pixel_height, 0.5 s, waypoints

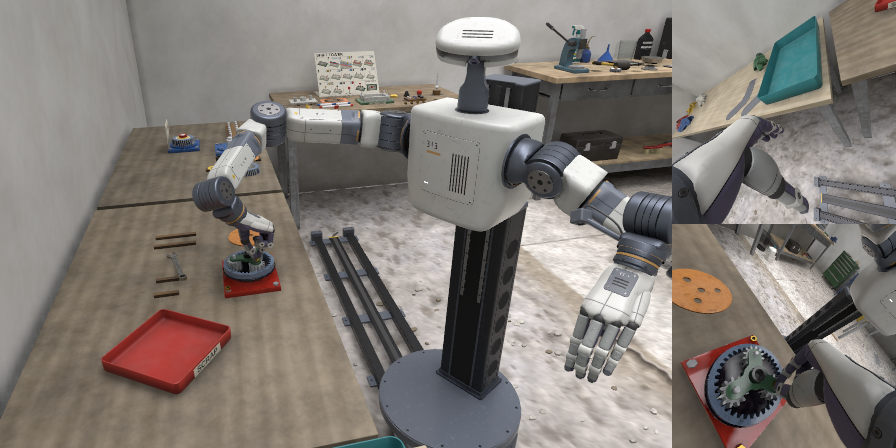R -205 620 1112, -1 100 -1, 77 1 64, 0, tips 16 41 124, 17 53 124, 6 44 70, -10 41 62, -21 39 56. L 392 518 622, 0 100 0, 72 0 69, 96, tips 15 12 123, 21 -106 124, 4 -106 125, -13 -107 122, -28 -104 102. Base. Camera 705, 0 44 90, 100 1 0

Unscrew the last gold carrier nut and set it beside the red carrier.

R255254081502367500500t500503499i500498500m500500496r500501497l500502497 L589347188 B500500500
